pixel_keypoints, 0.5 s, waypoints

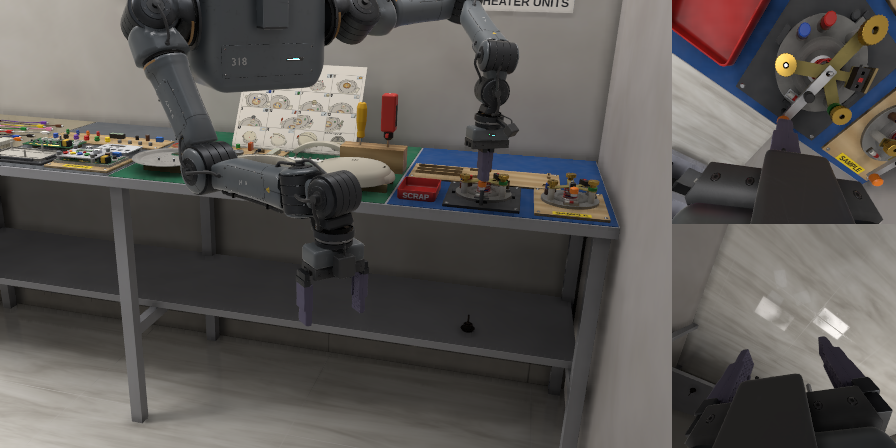R -6 148 1176, -2 94 34, -86 15 -48, 94. L 364 -120 1691, -2 94 34, 97 -6 23, 0. Base. Camera 531, 2 -94 -34

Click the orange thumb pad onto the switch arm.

R497530500 L649364503 B500500500
